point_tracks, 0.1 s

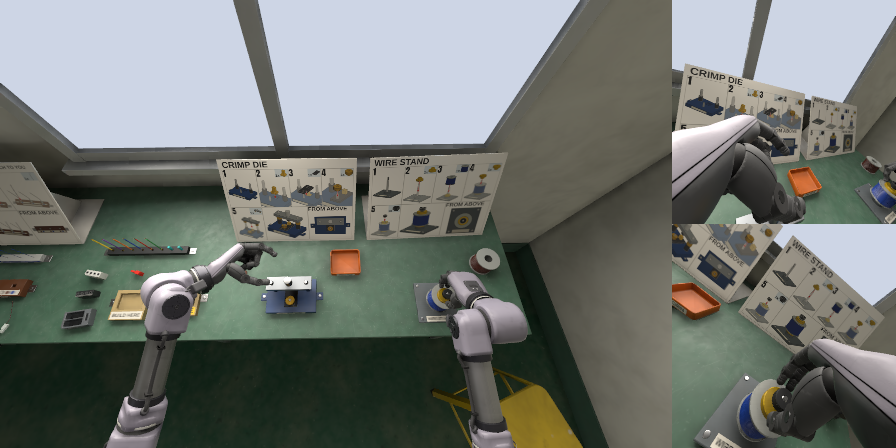R 315 198 751, 1 47 88, -2 -88 47, 36, tips 15 21 125, 23 72 126, 5 72 125, -11 40 65, -27 37 59. L -172 109 667, 82 33 47, -9 88 -47, 37, tips 15 -11 125, 24 -81 126, 5 -44 74, -11 -40 66, -27 -38 59. Base. Head 0 62. Camera 872, 0 -47 -88
0: (463.5, 281.0, 0.646)
1: (448.0, 302.8, 0.738)
2: (443.7, 283.1, 0.765)
3: (0.015, 0.021, 0.125)
4: (0.023, 0.072, 0.126)
5: (0.005, 0.072, 0.125)
6: (-0.011, 0.040, 0.065)
7: (-0.027, 0.037, 0.059)
10: (218.0, 252.9, 0.610)
11: (264.4, 277.2, 0.653)
12: (269.1, 255.7, 0.680)
13: (0.015, -0.011, 0.125)
14: (0.024, -0.081, 0.126)
15: (0.005, -0.044, 0.074)
16: (-0.011, -0.040, 0.066)
17: (-0.027, -0.038, 0.059)
base: (0.000, 0.000, 0.000)
head: (0.001, 1.082)

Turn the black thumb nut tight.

0: (464.6, 281.8, 0.644)
1: (453.0, 302.2, 0.738)
2: (439.9, 284.8, 0.761)
4: (0.022, 0.072, 0.125)
6: (-0.012, 0.041, 0.065)
7: (-0.027, 0.038, 0.059)
10: (218.1, 252.8, 0.610)
11: (264.5, 277.0, 0.654)
12: (269.2, 255.6, 0.680)
14: (0.024, -0.081, 0.125)
17: (-0.027, -0.038, 0.060)
